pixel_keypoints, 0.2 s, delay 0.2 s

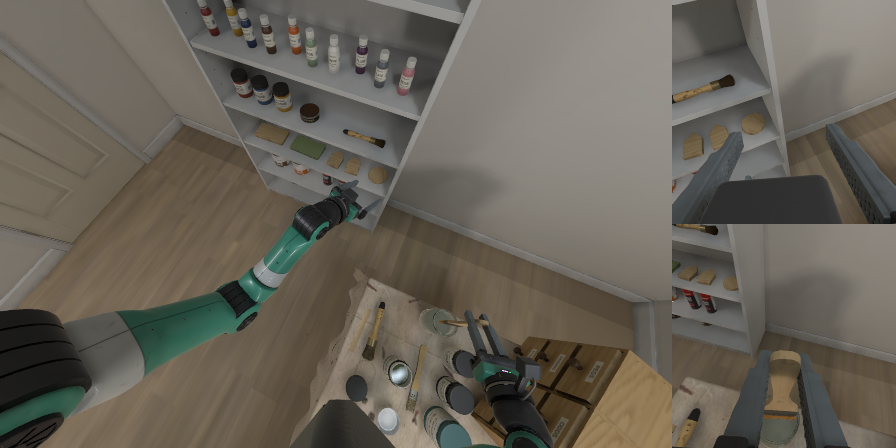R 331 222 527, 18 -50 85, 97 21 -8, 23. L 89 -91 658, 58 -37 72, 72 65 -25, 80. Base. Camera 851, 0 -36 -93

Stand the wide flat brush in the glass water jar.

R641705628617634609631639611 B500500500
